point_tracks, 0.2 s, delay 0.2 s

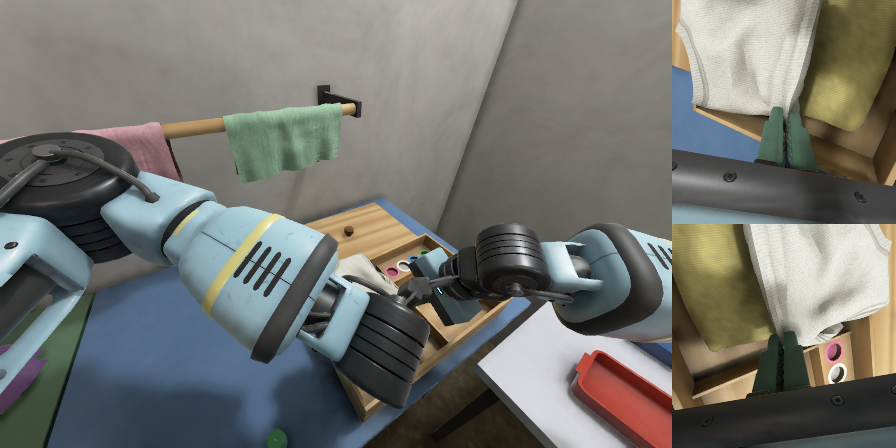R 141 150 446, -37 50 78, -44 -84 32, 3. L 26 191 394, -7 39 92, 45 83 -32, 5. Base. Head 0 38. Camera 481, 0 -79 -61
0: (453.0, 280.1, 0.352)
1: (408.9, 303.9, 0.442)
2: (402.6, 292.9, 0.450)
10: (362.1, 336.4, 0.284)
11: (353.2, 338.7, 0.390)
12: (346.6, 324.8, 0.398)
base: (0.000, 0.000, 0.000)
head: (0.001, 0.661)

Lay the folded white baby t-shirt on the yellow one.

0: (464.9, 301.0, 0.345)
1: (421.5, 326.8, 0.430)
2: (413.4, 314.0, 0.440)
10: (375.6, 363.7, 0.277)
11: (364.8, 363.6, 0.379)
12: (358.8, 351.6, 0.387)
head: (0.001, 0.663)
